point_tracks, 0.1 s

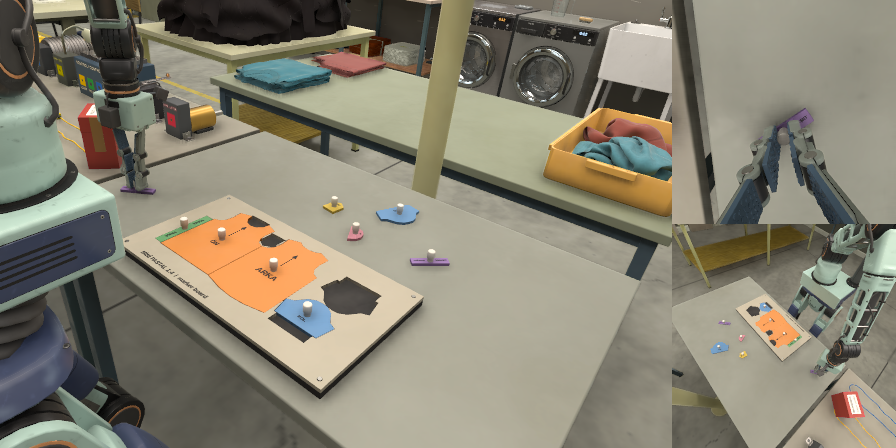R -418 -94 1029, -7 85 52, 91 27 -32, 12. Base. Camera 498, 7 -85 -52
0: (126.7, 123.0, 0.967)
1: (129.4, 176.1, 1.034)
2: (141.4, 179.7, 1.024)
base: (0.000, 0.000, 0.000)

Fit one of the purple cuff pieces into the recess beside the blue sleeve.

0: (126.3, 120.6, 0.964)
1: (131.3, 174.6, 1.030)
2: (138.8, 176.9, 1.023)
